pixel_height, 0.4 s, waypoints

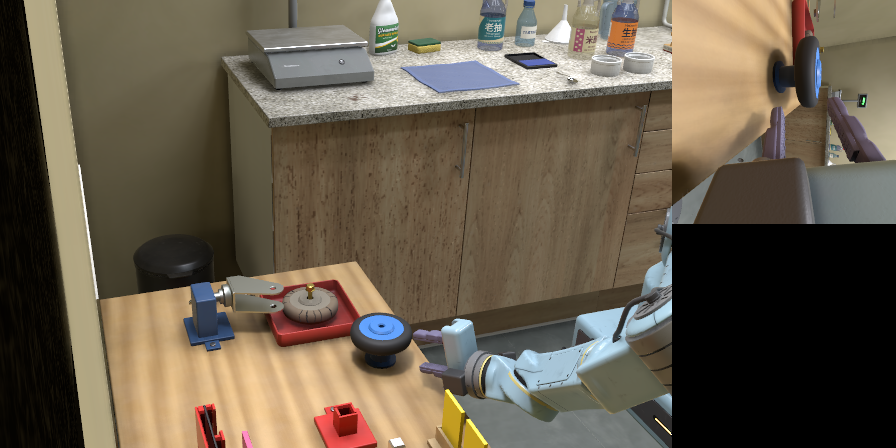R 155 756 1032, -71 30 64, -22 -95 21, 44. Base. Camera 795, 1 45 89, 100 -2 0

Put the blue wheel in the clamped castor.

R406351040 B500500500
